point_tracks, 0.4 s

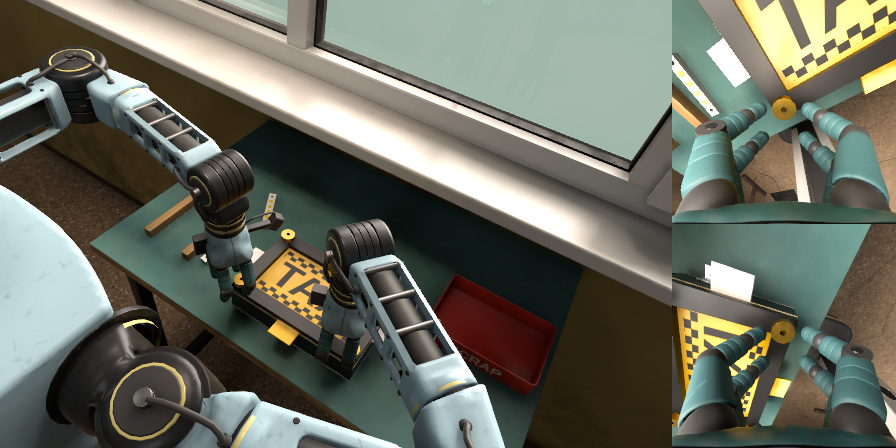R 7 184 730, -10 69 71, -25 68 -69, 36, tips 19 -26 131, 19 26 131, -19 26 131, -19 -25 131. L -176 94 793, -10 69 71, 44 67 -59, 36, tips 19 26 131, 19 -26 131, -19 -25 131, -19 25 131. Base. Camera 731, 10 -69 -72
0: (348.8, 297.0, 0.645)
1: (343.7, 327.3, 0.750)
2: (334.8, 357.9, 0.711)
3: (0.019, -0.026, 0.131)
4: (0.019, 0.026, 0.131)
5: (-0.019, 0.026, 0.131)
6: (-0.019, -0.025, 0.131)
10: (225.0, 230.2, 0.707)
11: (234.9, 291.7, 0.776)
12: (224.8, 266.9, 0.809)
13: (0.019, 0.026, 0.131)
14: (0.019, -0.026, 0.131)
15: (-0.019, -0.025, 0.131)
16: (-0.019, 0.025, 0.131)
base: (0.000, 0.000, 0.000)

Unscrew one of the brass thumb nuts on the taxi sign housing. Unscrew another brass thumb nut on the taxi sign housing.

0: (358.2, 289.2, 0.655)
1: (364.8, 331.9, 0.747)
2: (330.7, 337.5, 0.734)
5: (-0.019, 0.025, 0.131)
10: (228.1, 221.7, 0.719)
11: (220.5, 280.7, 0.788)
12: (243.7, 260.8, 0.822)
15: (-0.019, -0.026, 0.131)
16: (-0.019, 0.025, 0.132)
